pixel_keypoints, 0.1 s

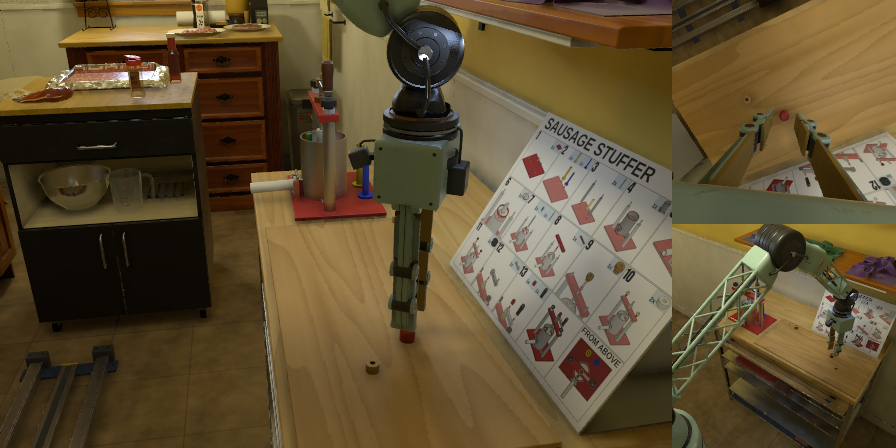R 100 107 835, 0 91 41, 35 -38 85, 44. Base. Camera 1378, -1 -91 -41

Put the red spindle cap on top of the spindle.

R576500503566637502578603502 B500500500
